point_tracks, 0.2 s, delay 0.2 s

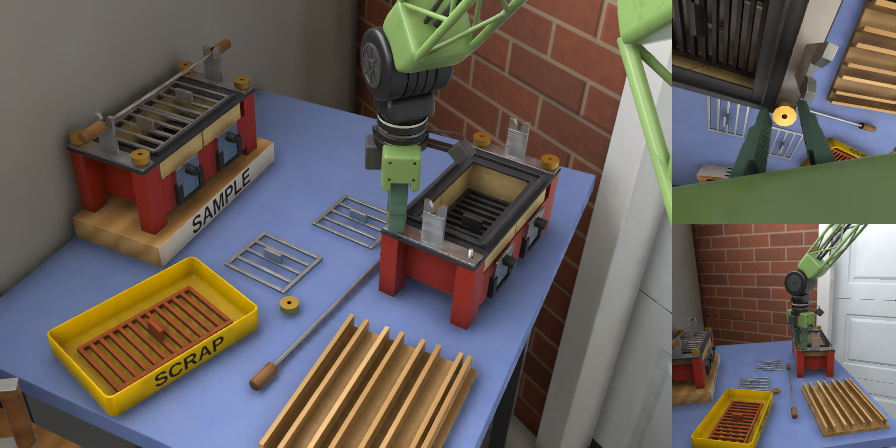R 82 -4 1116, -1 80 60, -3 60 -80, 34. Base. Camera 797, 1 -80 -60
0: (399.6, 145.5, 1.043)
1: (394.3, 208.6, 1.137)
2: (395.3, 232.0, 1.094)
base: (0.000, 0.000, 0.000)

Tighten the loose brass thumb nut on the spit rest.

0: (399.6, 145.4, 1.043)
1: (382.6, 210.5, 1.133)
2: (407.4, 229.6, 1.098)
